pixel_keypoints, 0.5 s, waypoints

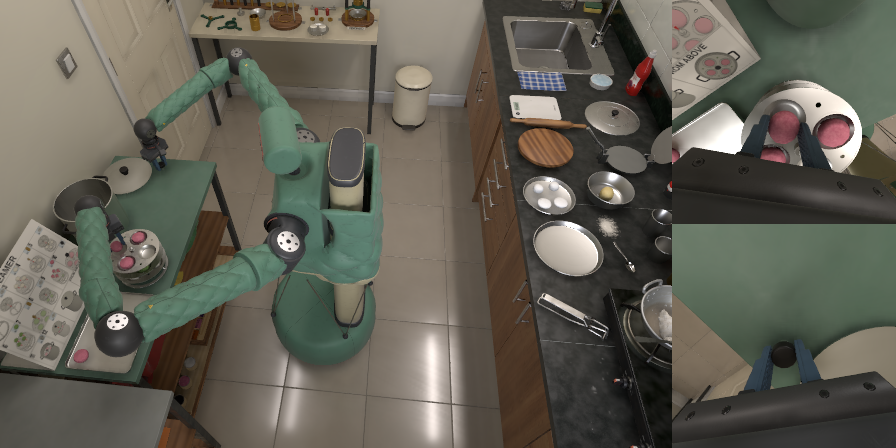R -778 -261 2056, 2 61 80, -50 69 -52, 30. L -790 76 1655, 2 60 80, 76 -53 38, 40. Base. Camera 2274, -2 -60 -80

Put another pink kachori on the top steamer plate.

R317382500328409496324413504 L267503506291523507271541503 B500500500
